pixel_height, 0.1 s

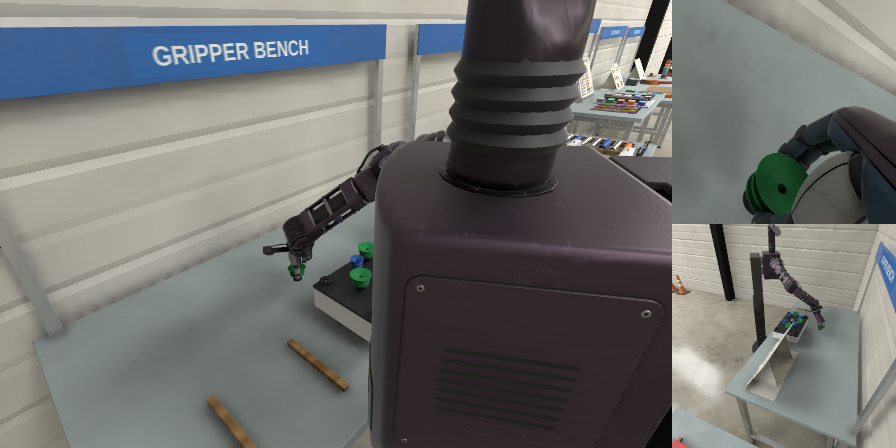R -122 574 804, 0 100 0, -15 0 99, 29, tips 13 18 104, 20 59 105, 6 59 105, -8 34 51, -18 33 46. Base. Camera 635, -1 47 88, 100 3 0

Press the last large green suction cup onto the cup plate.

R309257098500518500484t501516496i499492498m500493498r499500498l500501498 B500500500
